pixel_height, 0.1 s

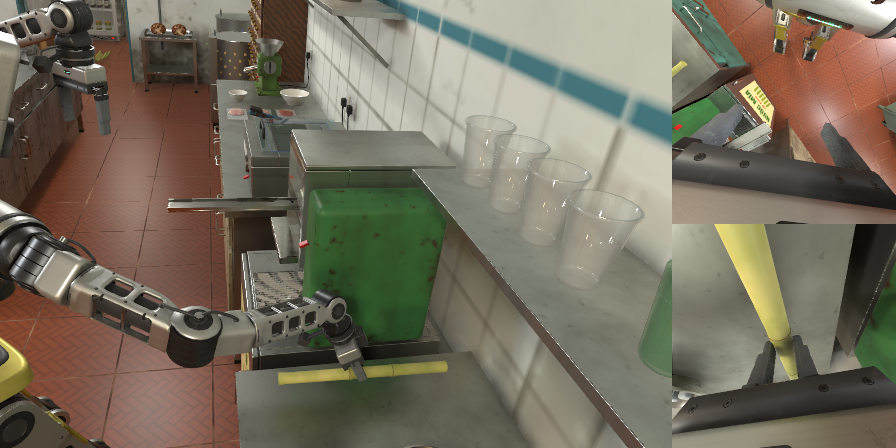R 131 858 868, 42 90 8, -18 0 98, 25. L -492 389 1056, 0 100 0, -84 0 54, 110. Camera 936, 4 49 87, 100 -9 0

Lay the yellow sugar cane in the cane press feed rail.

R344353114500508500490 L083118547500500500500
